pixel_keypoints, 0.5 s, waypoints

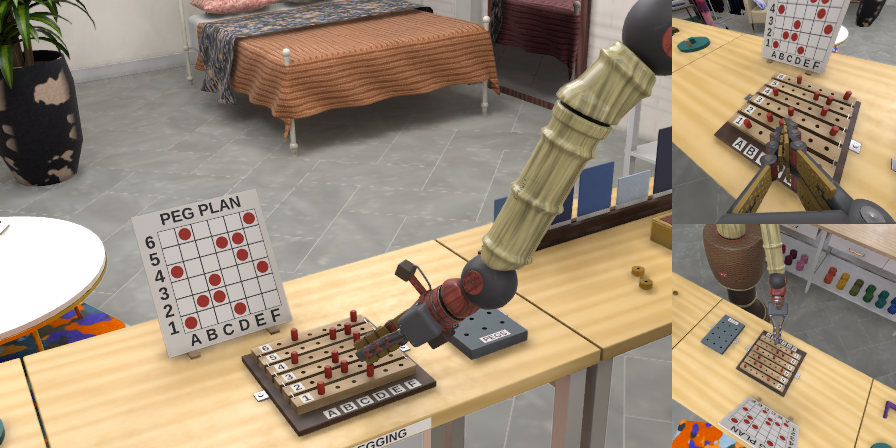R 52 213 1387, -62 47 63, 51 -37 78, 0. Camera 851, -5 -91 -41

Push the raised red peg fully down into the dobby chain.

R581665507530712506538701508
